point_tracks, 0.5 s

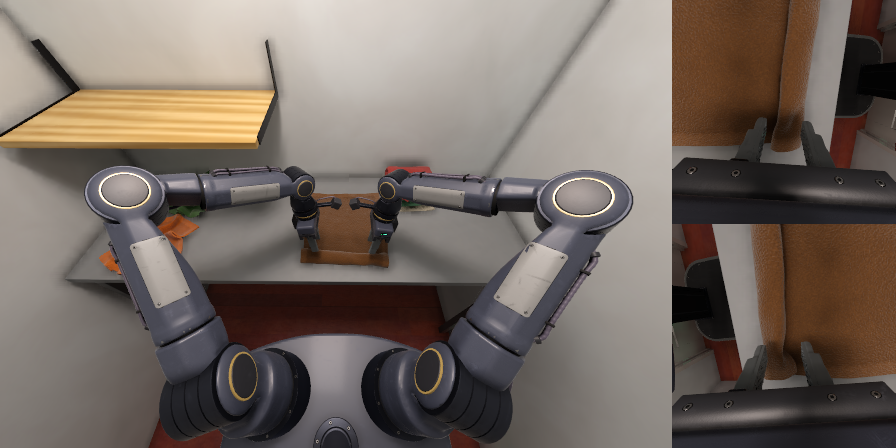R 114 63 706, -15 71 69, 4 -69 72, 40. L -65 57 710, 14 71 69, -4 70 -72, 40. Base. Head 0 52. Camera 1468, 0 -61 -79
0: (382.3, 215.2, 0.624)
1: (371.8, 250.5, 0.685)
2: (370.4, 236.1, 0.728)
10: (306.0, 212.8, 0.627)
11: (313.5, 248.4, 0.688)
12: (315.6, 234.1, 0.731)
base: (0.000, 0.000, 0.000)
head: (0.000, 0.908)

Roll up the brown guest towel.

0: (388.0, 232.3, 0.590)
1: (372.4, 257.9, 0.680)
2: (371.7, 238.3, 0.710)
10: (300.0, 230.2, 0.594)
11: (312.8, 256.5, 0.683)
12: (314.6, 237.2, 0.712)
head: (0.002, 0.906)
